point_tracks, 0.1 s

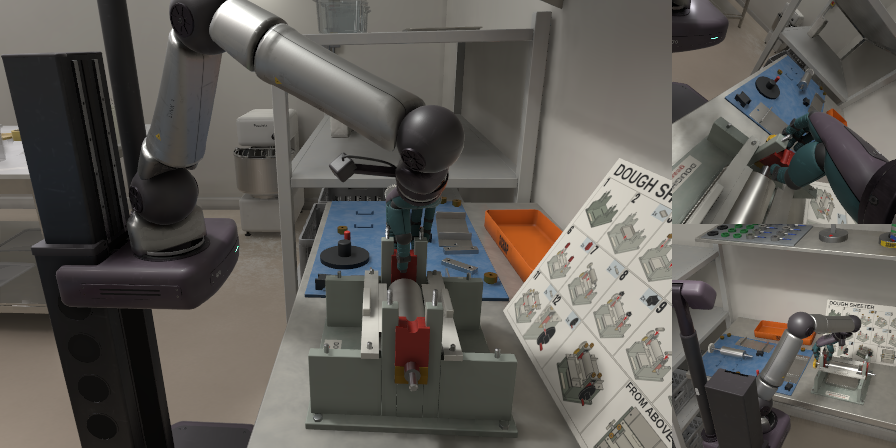R 97 47 761, 3 92 40, -2 -40 92, 35, tips 15 22 124, 21 72 126, 4 72 125, -12 72 122, -27 74 109. Base. Camera 439, -2 -94 -34
0: (400.8, 179.1, 0.713)
1: (401.8, 262.9, 0.736)
2: (396.9, 246.2, 0.787)
3: (0.015, 0.022, 0.124)
4: (0.021, 0.072, 0.126)
5: (0.004, 0.072, 0.125)
6: (-0.012, 0.072, 0.122)
7: (-0.027, 0.074, 0.109)
base: (0.000, 0.000, 0.000)

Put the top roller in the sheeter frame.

0: (400.6, 162.8, 0.710)
1: (403.1, 251.1, 0.722)
2: (396.4, 229.3, 0.793)
3: (0.015, 0.009, 0.124)
4: (0.021, 0.085, 0.126)
5: (0.004, 0.085, 0.125)
6: (-0.012, 0.086, 0.122)
7: (-0.027, 0.087, 0.109)
